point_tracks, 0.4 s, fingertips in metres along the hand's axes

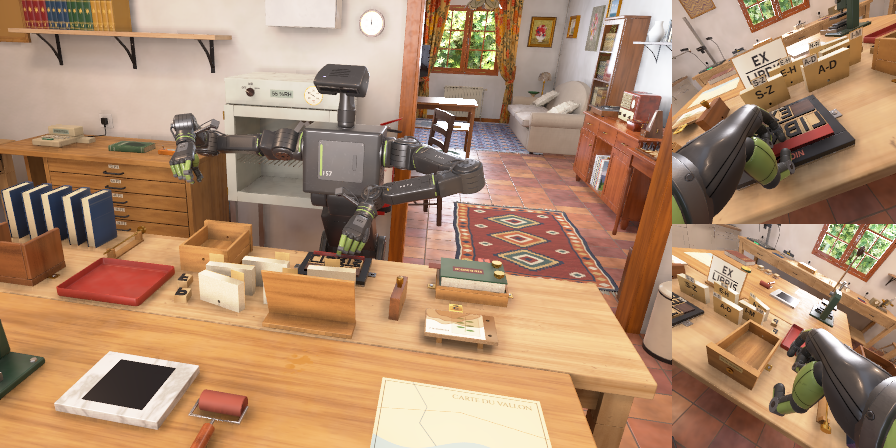R -435 -124 1542, 25 96 17, -5 18 -98, 30, tips 16 16 107, 16 78 108, 6 43 75, -10 40 66, -21 39 59. L 10 98 1476, -39 90 16, 15 -11 98, 5, tips 17 -32 107, 19 -59 109, 6 -45 63, -10 -43 56, -22 -42 51. Base. Camera 643, 3 -93 -36
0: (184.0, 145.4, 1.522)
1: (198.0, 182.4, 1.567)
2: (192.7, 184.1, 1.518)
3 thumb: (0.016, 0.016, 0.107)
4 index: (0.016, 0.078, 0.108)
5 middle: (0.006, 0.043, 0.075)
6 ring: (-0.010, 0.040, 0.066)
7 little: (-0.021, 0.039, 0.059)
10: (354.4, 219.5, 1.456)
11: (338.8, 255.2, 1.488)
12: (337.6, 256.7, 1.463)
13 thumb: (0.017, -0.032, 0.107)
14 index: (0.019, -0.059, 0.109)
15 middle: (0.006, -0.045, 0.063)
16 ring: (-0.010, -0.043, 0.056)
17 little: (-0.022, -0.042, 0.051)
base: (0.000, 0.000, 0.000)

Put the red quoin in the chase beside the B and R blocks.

0: (183.8, 145.5, 1.522)
1: (197.8, 182.5, 1.567)
2: (192.5, 184.2, 1.518)
10: (354.2, 219.1, 1.455)
11: (338.4, 254.9, 1.485)
12: (337.4, 256.1, 1.465)
13 thumb: (0.018, -0.035, 0.105)
14 index: (0.020, -0.052, 0.105)
16 ring: (-0.011, -0.042, 0.056)
